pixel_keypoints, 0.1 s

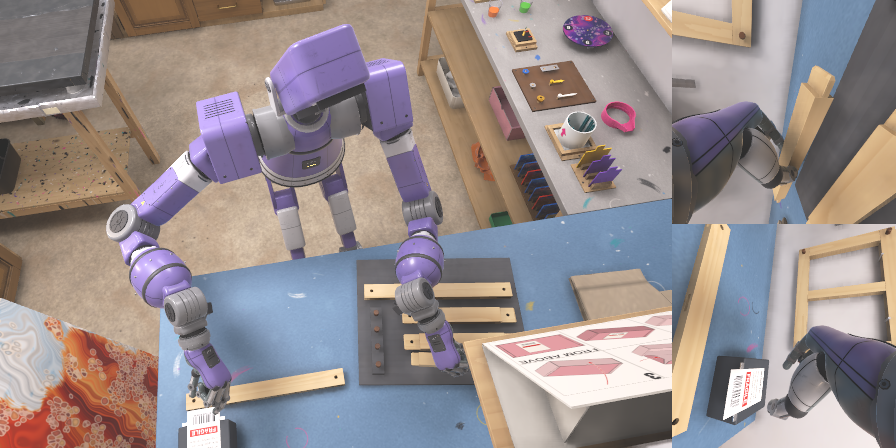R -287 388 1016, -35 88 32, 85 44 -29, 32, tips 15 14 124, 15 79 125, 6 43 74, -10 40 66. L 308 329 1116, 74 36 56, 5 -87 50, 13, tips 15 -27 124, 16 -66 125, 6 -44 69, -10 -40 61. Base. Camera 1230, -4 -50 -87

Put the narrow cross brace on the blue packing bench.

R384697500361753499377770501t500500500i500499500m500500500r500501499 L578669497610687488609700494t501484496i502515495m500500497r500499497
